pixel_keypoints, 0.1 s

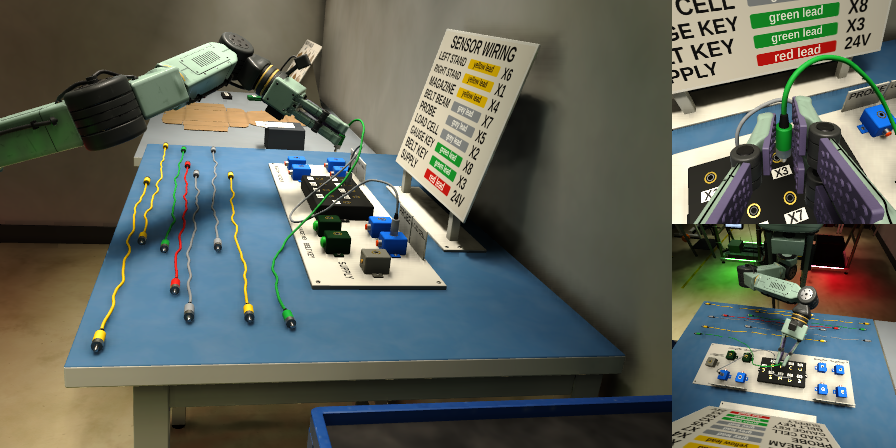R 1 -182 1282, 82 57 7, -14 31 -94, 12. Base. Camera 397, 9 -94 -32

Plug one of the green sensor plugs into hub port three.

R451346500506383504507386513 B500500500
